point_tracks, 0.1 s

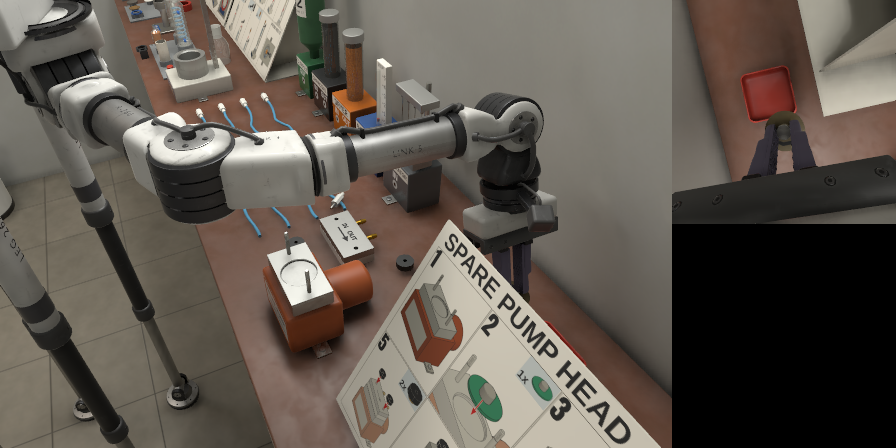R 237 83 730, 16 91 39, -92 27 -27, 16. Base. Camera 662, -5 -75 -66
0: (508.5, 202.3, 0.684)
1: (522.9, 280.7, 0.735)
2: (500.3, 288.9, 0.725)
base: (0.000, 0.000, 0.000)

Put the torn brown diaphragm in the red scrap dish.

0: (534.2, 224.7, 0.688)
1: (545.4, 305.3, 0.732)
2: (525.3, 310.2, 0.727)
